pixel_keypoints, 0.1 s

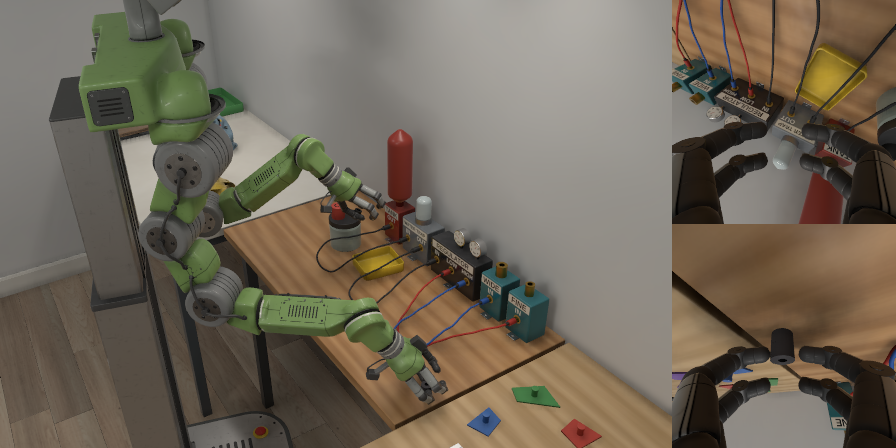R 214 344 1436, 65 61 46, -13 -50 86, 28, tips 19 -21 131, 18 23 131, -18 23 130, -18 -23 131. L 97 -26 1749, 68 60 42, -53 1 85, 33, tips 18 25 131, 18 -24 131, -18 -25 131, -18 25 131. Base. Camera 1061, -5 -86 -51

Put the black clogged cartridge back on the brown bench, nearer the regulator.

R565693500601746502595727498t500500500i500495500m500495500r500505500 L505441500529484502542484498t500501501i500500500m500500500r500500500
